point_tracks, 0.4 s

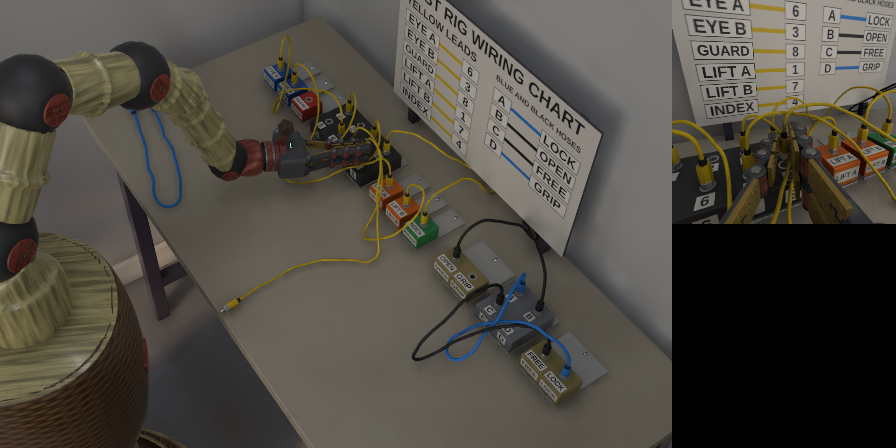R 50 -156 1953, 97 -10 24, 23 74 -63, 13. Base. Camera 1502, 1 -63 -78
0: (302.7, 152.5, 1.924)
1: (356.9, 142.7, 1.963)
2: (360.8, 153.5, 1.942)
base: (0.000, 0.000, 0.000)

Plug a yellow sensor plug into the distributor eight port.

0: (302.6, 155.1, 1.930)
1: (357.4, 147.2, 1.965)
2: (359.8, 153.9, 1.952)
